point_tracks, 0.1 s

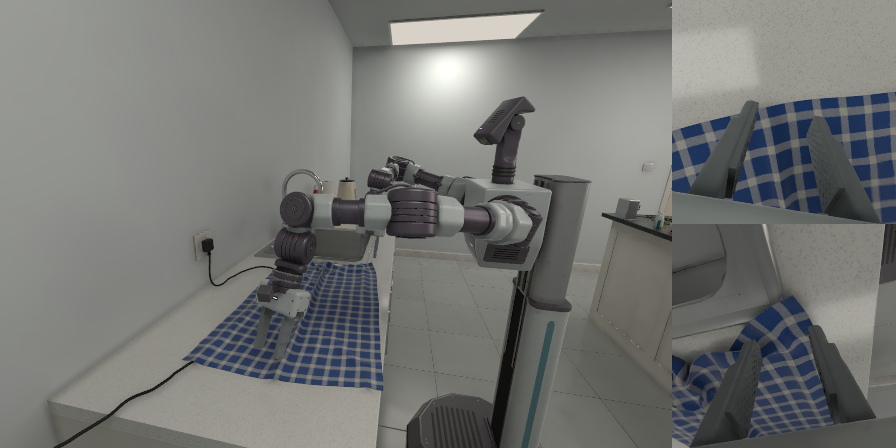R 126 128 1188, -10 99 11, 97 12 -19, 44. L -141 265 622, -24 97 -9, -83 -16 54, 46. Camera 1387, 1 -97 -26
0: (370.2, 225.5, 1.174)
1: (358.8, 254.2, 1.194)
2: (374.8, 256.5, 1.182)
10: (282.2, 293.4, 0.633)
11: (256.3, 344.5, 0.639)
12: (278.8, 356.8, 0.604)

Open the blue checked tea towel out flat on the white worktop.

0: (370.5, 226.7, 1.174)
1: (364.2, 256.1, 1.190)
2: (370.1, 257.0, 1.185)
10: (282.2, 293.3, 0.633)
11: (256.4, 344.3, 0.640)
12: (278.9, 356.6, 0.604)
